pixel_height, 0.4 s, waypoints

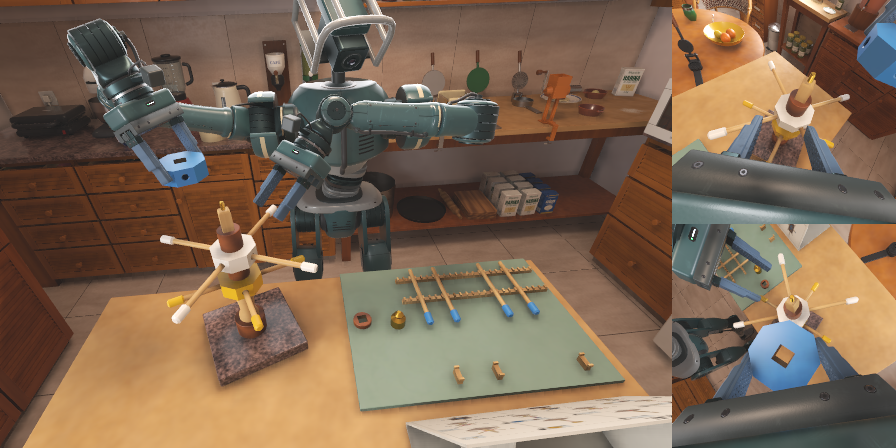R -282 254 568, 40 91 -12, -31 1 -95, 80. L -130 331 549, -58 64 -51, -67 0 75, 58. Base. Camera 655, -2 56 83, 100 3 0

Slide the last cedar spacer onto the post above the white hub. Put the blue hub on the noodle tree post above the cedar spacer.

R177177390499501499490 L286204322501500500500 B500500500
